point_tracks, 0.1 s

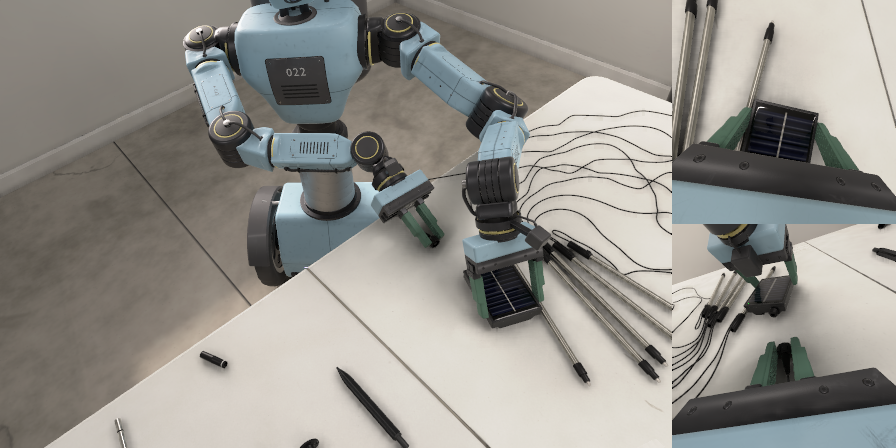R 181 24 972, 54 80 -25, -83 48 -29, 20. L 288 128 848, 23 93 28, -96 26 -10, 87. Camera 767, -12 -68 -73
0: (394.2, 185.9, 1.002)
1: (438.7, 230.5, 0.977)
2: (422.2, 240.7, 0.966)
10: (499.3, 233.0, 0.814)
11: (479.0, 309.5, 0.843)
12: (539.2, 291.4, 0.853)

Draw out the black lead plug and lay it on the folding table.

0: (394.4, 186.4, 1.003)
1: (436.6, 232.4, 0.977)
2: (424.1, 240.0, 0.968)
10: (499.5, 232.9, 0.814)
11: (482.7, 308.3, 0.843)
12: (536.0, 292.3, 0.853)
